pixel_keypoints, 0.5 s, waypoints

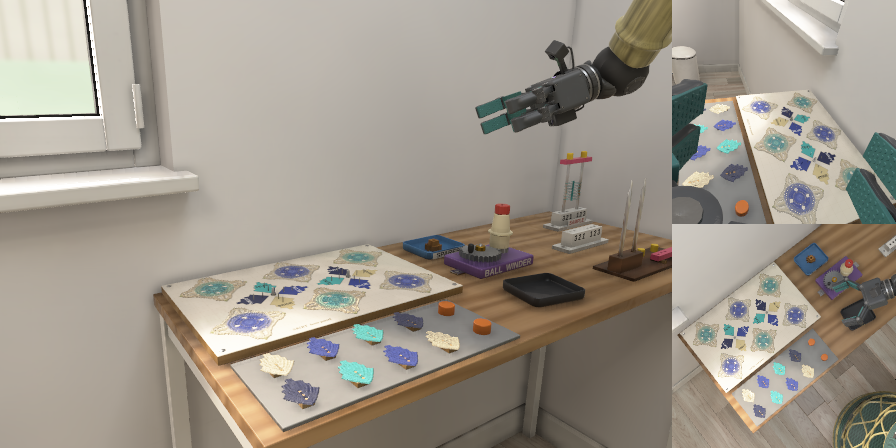R 264 -175 846, -93 37 -4, -10 -15 98, 112. Base. Camera 390, 0 -96 -27

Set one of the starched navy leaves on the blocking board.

R722304500674338501642344500 B458497588
